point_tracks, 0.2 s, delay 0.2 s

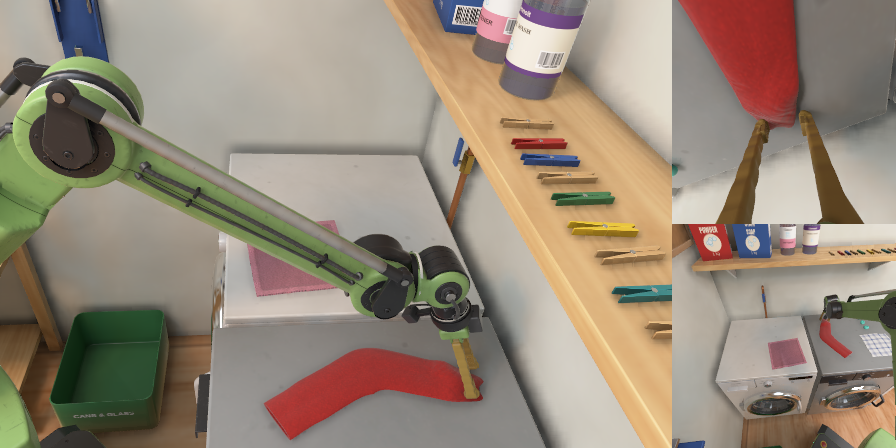R 248 280 981, 33 77 54, 19 -62 77, 47. Camera 1690, 10 -76 -64
0: (456.6, 332.0, 0.916)
1: (469.9, 390.8, 0.955)
2: (469.6, 360.4, 1.007)

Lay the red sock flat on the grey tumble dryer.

0: (455.9, 328.3, 0.909)
1: (469.3, 387.2, 0.950)
2: (469.1, 358.1, 0.999)
